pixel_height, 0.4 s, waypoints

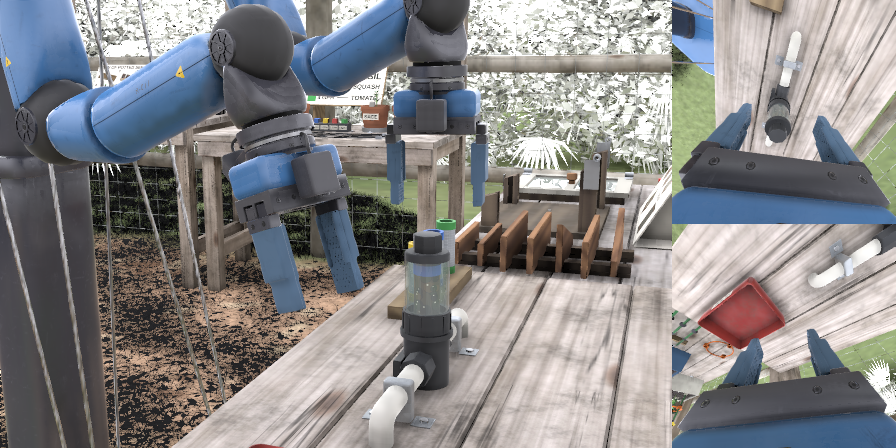R -18 218 730, 26 94 -22, 69 -2 72, 63. L 119 185 1003, 1 100 -2, 96 -2 -30, 87. Base. Camera 402, 0 21 98, 100 1 0

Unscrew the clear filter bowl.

R319286185497492501500 L433197217502598500496 B500499500
